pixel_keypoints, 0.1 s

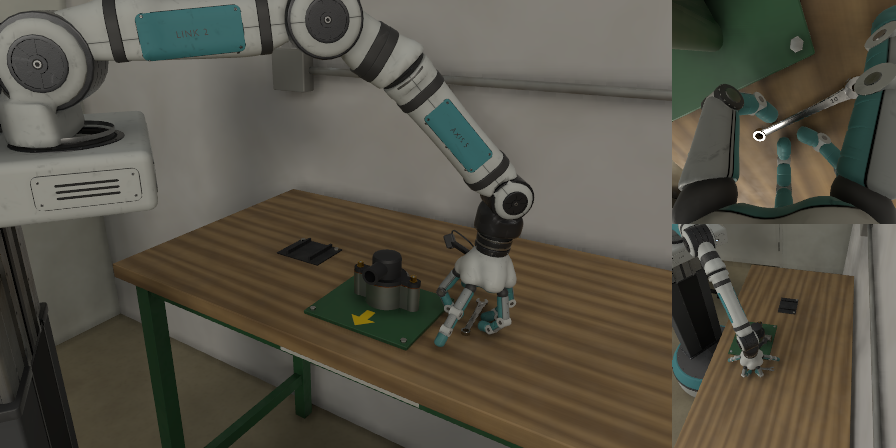R 248 178 1006, -12 90 42, 91 27 -31, 33, tips 0 -25 133, 112 -36 130, 14 20 132, -14 20 132, -111 -36 130. Base. Camera 546, -1 -93 -37

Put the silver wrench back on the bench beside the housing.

R646556501616635502647649501t500500499i501500499m500500500r500500500l498499498 B500500500
